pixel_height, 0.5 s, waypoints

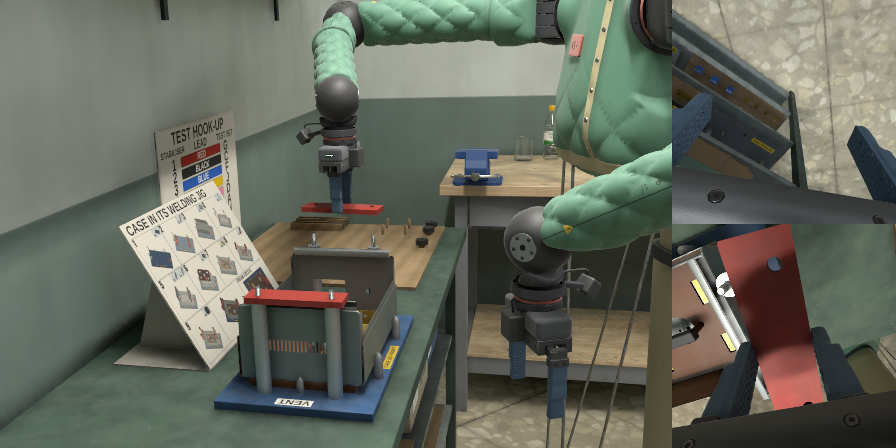R -1 336 1500, 1 100 0, 36 0 93, 44. L 252 482 961, 0 100 0, 18 0 -98, 110. Base. Camera 583, -1 24 97, 100 4 0

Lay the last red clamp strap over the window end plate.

R339218229500487501490 L535386102500500500500 B500500500
